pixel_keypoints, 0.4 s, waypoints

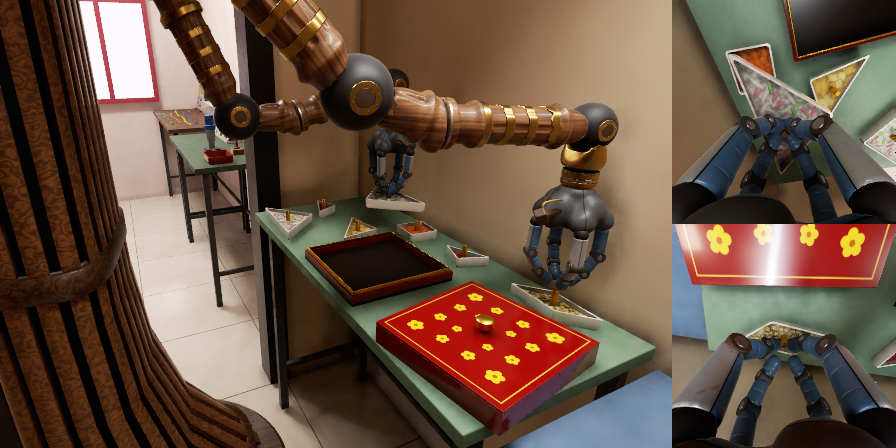R 429 100 839, -1 94 35, 16 -35 93, 22, tips 0 -21 179, 20 0 179, 0 21 179, -20 0 179. L 153 -103 1245, 1 93 36, -55 31 -78, 6, tips 0 12 179, 12 0 178, 0 -13 179, -14 0 179. Camera 476, 0 -93 -36

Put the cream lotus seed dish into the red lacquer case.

R731489500724584497716568503t500499500i500500500m500500500r500500500 L564400376560471382563469378t500475483i467500474m500537472r535501474
